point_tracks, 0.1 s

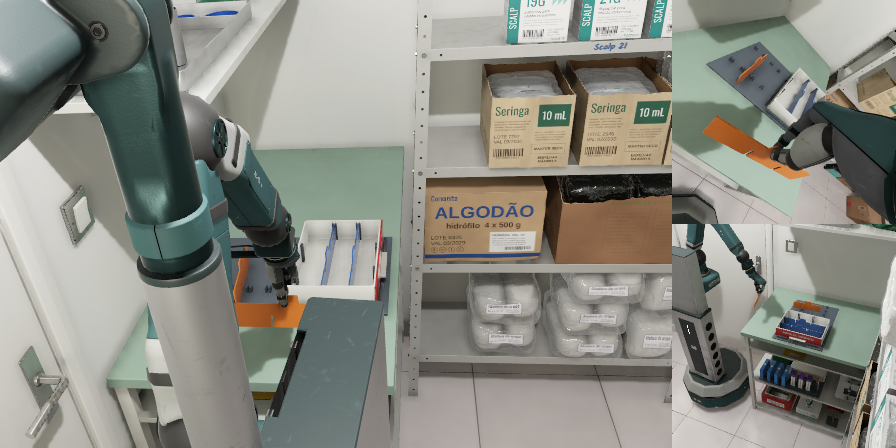R -96 140 1193, 6 91 41, 15 -41 90, 0, tips 16 40 124, 19 52 125, 6 45 63. Base. Camera 920, -8 -85 -53
0: (278.3, 239.8, 1.144)
1: (283.2, 299.7, 1.184)
2: (285.6, 294.2, 1.202)
3: (0.016, 0.040, 0.124)
4: (0.019, 0.052, 0.125)
5: (0.006, 0.045, 0.063)
base: (0.000, 0.000, 0.000)

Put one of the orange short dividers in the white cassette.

0: (277.9, 239.8, 1.144)
1: (283.0, 299.7, 1.184)
2: (285.4, 294.3, 1.202)
3: (0.020, 0.052, 0.120)
4: (0.019, 0.039, 0.120)
base: (0.036, -0.001, -0.072)
